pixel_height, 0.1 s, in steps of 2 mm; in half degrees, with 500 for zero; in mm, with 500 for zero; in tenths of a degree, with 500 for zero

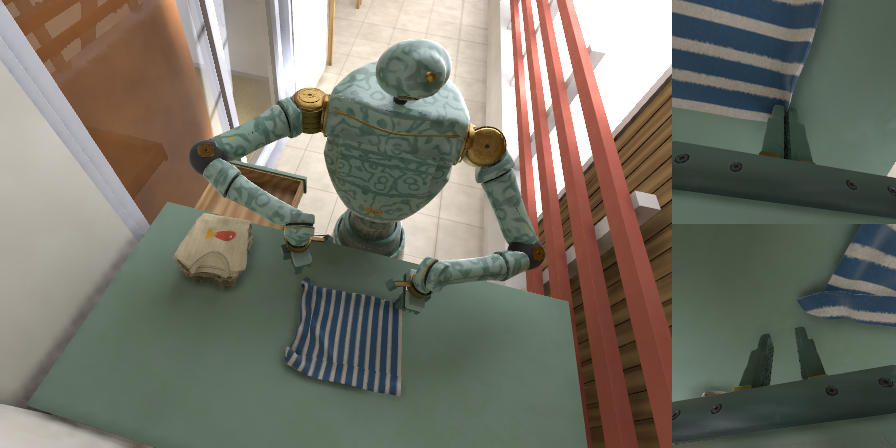R -71 963 517, -8 100 -3, 35 0 -94, 26. L 242 996 416, -21 98 2, 16 1 99, 3. Base. Camera 1811, 4 82 57, 100 -5 0

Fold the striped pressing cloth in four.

R297266425501482498500 L398303406501500500501 B500500500
